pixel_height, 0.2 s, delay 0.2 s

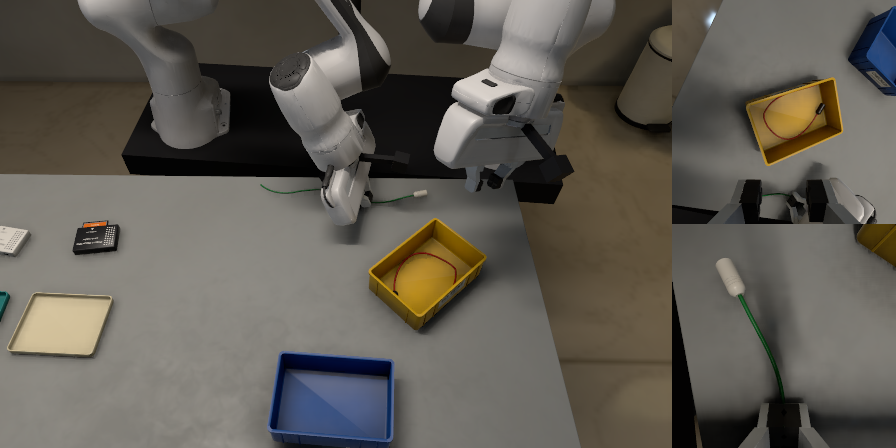R 49 715 623, 43 90 -10, -22 0 -97, 0. L 206 540 499, -18 92 -35, -85 -33 -42, 30. Camera 731, -1 79 62, 100 1 0

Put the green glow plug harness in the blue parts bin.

R366188038498497500499 L485180190
